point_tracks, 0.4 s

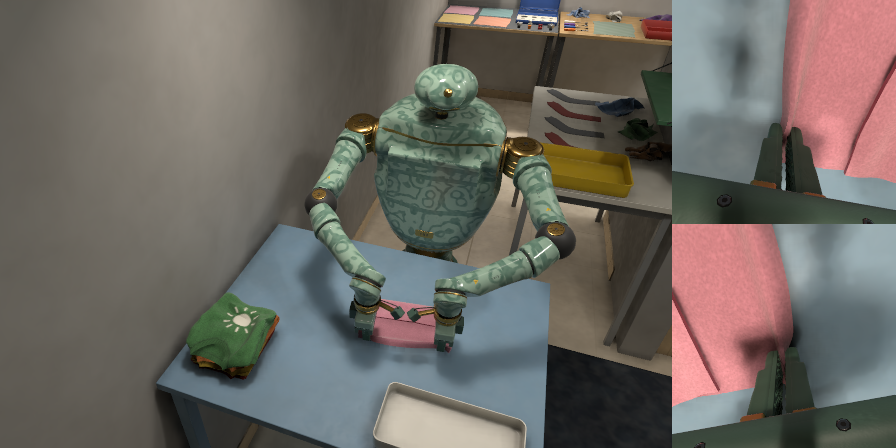R 85 302 1356, 3 76 65, -21 64 -74, 5. L 281 324 1323, 3 75 66, 21 -65 73, 6. Base. Camera 1072, -2 -80 -60
0: (366.2, 304.6, 1.278)
1: (366.6, 329.5, 1.365)
2: (365.1, 336.9, 1.347)
10: (445.3, 315.8, 1.244)
11: (440.3, 340.1, 1.332)
12: (439.8, 348.0, 1.313)
base: (0.000, 0.000, 0.000)

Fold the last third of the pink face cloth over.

0: (366.2, 304.6, 1.283)
1: (366.7, 329.0, 1.371)
2: (365.1, 336.6, 1.352)
10: (445.4, 315.8, 1.247)
11: (440.5, 339.9, 1.336)
12: (440.0, 348.1, 1.316)
